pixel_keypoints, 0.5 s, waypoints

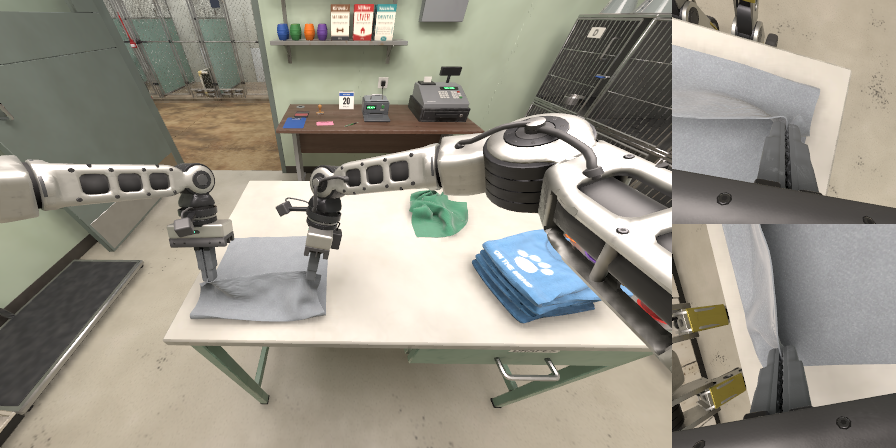R -55 111 499, -21 91 35, -2 -36 93, 2. L -281 112 498, 1 97 26, -100 2 -2, 2. Base. Head 0 43. Camera 1334, 0 -73 -68

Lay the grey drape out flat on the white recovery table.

R488501626477572600478567586 L383497635382570594389570593 E500499
